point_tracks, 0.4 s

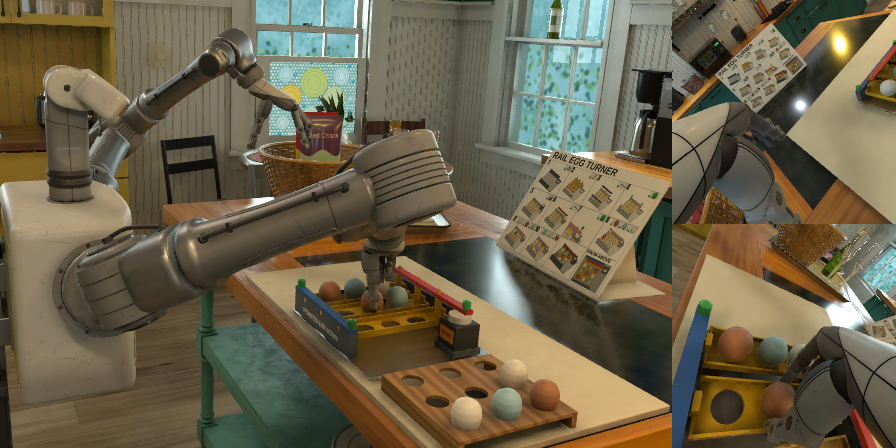R 68 138 1350, -4 96 26, 6 -26 96, 27, tips 14 20 134, 16 78 136, 7 49 67, -11 46 60. L -129 -180 1624, -4 96 26, -99 -1 -12, 104, tips 9 10 133, 25 -112 135, 6 -113 135, -11 -113 131. Base. Camera 561, 4 -96 -27
0: (375.0, 235.4, 1.318)
1: (371.1, 301.4, 1.327)
2: (371.3, 292.4, 1.372)
3: (0.014, 0.020, 0.134)
4: (0.016, 0.078, 0.136)
5: (0.007, 0.049, 0.067)
6: (-0.011, 0.046, 0.060)
10: (279.1, 89.3, 1.593)
11: (250.2, 142.6, 1.616)
12: (305.2, 143.9, 1.632)
13: (0.009, 0.010, 0.133)
14: (0.025, -0.112, 0.135)
15: (0.006, -0.113, 0.135)
16: (-0.011, -0.113, 0.131)
base: (0.000, 0.000, 0.000)

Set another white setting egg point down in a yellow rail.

0: (375.1, 235.5, 1.318)
1: (371.1, 302.1, 1.324)
2: (371.4, 291.8, 1.376)
3: (0.013, 0.017, 0.134)
4: (0.016, 0.086, 0.136)
5: (0.007, 0.047, 0.077)
6: (-0.011, 0.043, 0.068)
10: (279.2, 89.3, 1.593)
11: (250.3, 142.5, 1.616)
12: (305.3, 143.9, 1.632)
